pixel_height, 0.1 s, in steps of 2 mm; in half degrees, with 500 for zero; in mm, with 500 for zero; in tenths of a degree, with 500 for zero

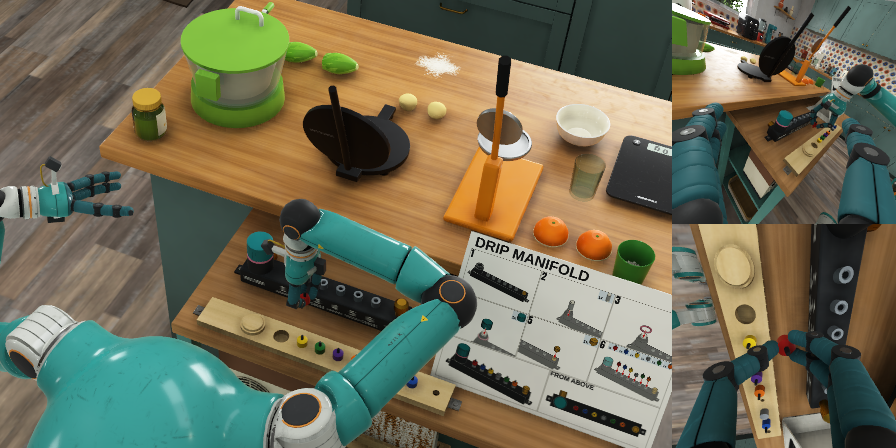R -11 1472 1260, 4 100 9, 40 -10 91, 9, tips 0 -14 144, 12 12 146, -12 13 146. L -364 1311 1362, 94 14 29, 33 -33 -89, 126, tips 0 75 145, 12 -74 147, -12 -74 147. Base. Camera 2365, 2 71 70, 100 -3 0

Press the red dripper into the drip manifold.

R289281446501500500491t500525485i500477489m500477489 L118195527500500500500 B500500500
